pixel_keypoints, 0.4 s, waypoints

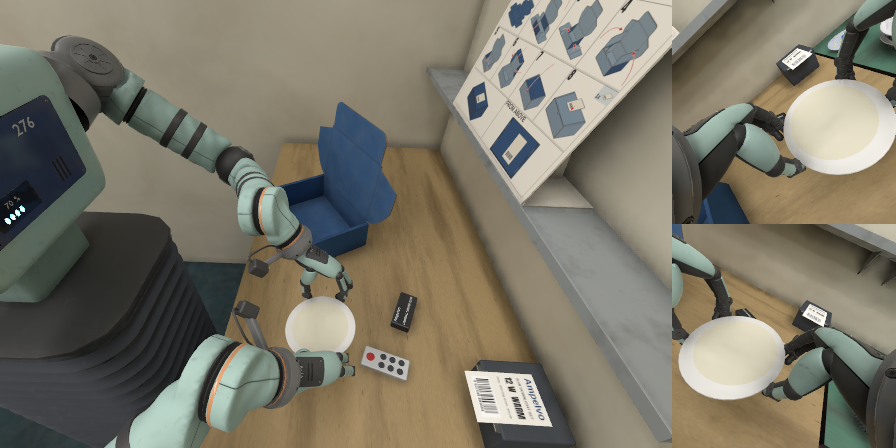R -24 219 477, -4 39 92, 100 3 3, 41, tips 12 13 105, 18 66 105, 3 66 105. L -21 138 562, -4 84 54, -100 -3 -1, 40, tips 12 -13 105, 18 -65 105, 3 -65 105. Base. Camera 1405, 3 -73 -68

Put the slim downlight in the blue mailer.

R494635619477645593509646593t502501500i500498499m500501500 L497491589482566579509567578t503498500i500500500m500500500 B500499500
